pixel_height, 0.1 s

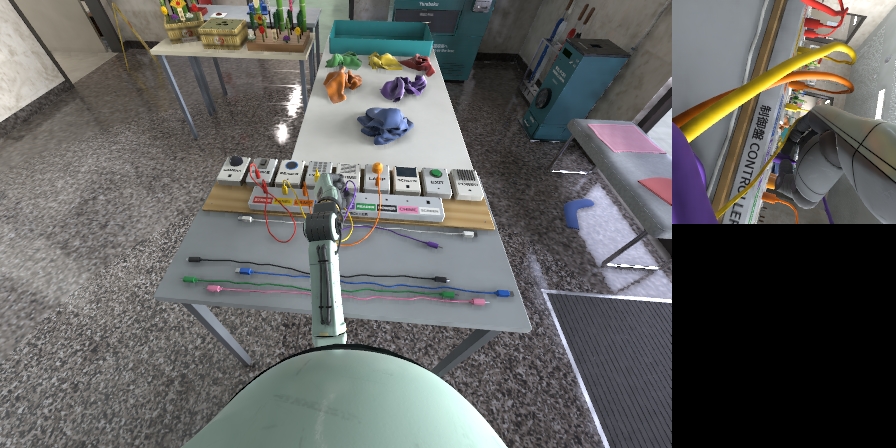R 35 612 635, 67 43 61, -64 -9 76, 0, tips 19 43 129, 25 69 132, 8 54 76, -14 51 67. Base. Camera 678, 0 77 63, 100 0 0

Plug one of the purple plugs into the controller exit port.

R346192054501500501500t507526484i505475482m500500500r500500500
